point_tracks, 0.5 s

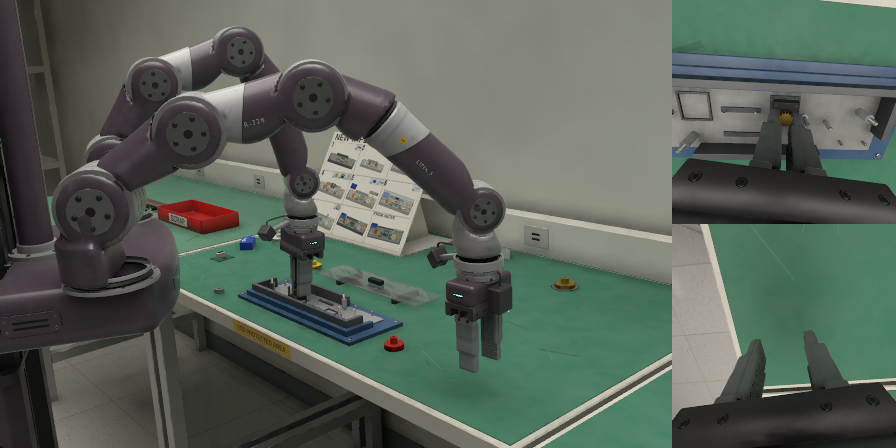R 209 191 1080, 6 97 25, 72 -22 66, 44. L -71 131 1514, -1 97 25, -52 -22 82, 12. Base. Camera 527, -6 -97 -24
0: (477.8, 276.4, 1.051)
1: (465.8, 362.5, 1.059)
2: (491.9, 347.8, 1.101)
10: (300.4, 230.2, 1.484)
11: (296.5, 284.9, 1.527)
12: (304.1, 289.5, 1.501)
base: (0.000, 0.000, 0.000)

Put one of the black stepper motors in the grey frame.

0: (477.6, 276.3, 1.051)
1: (465.6, 362.4, 1.059)
2: (491.7, 347.7, 1.101)
10: (302.1, 232.2, 1.484)
11: (298.9, 287.6, 1.523)
12: (304.0, 290.7, 1.506)
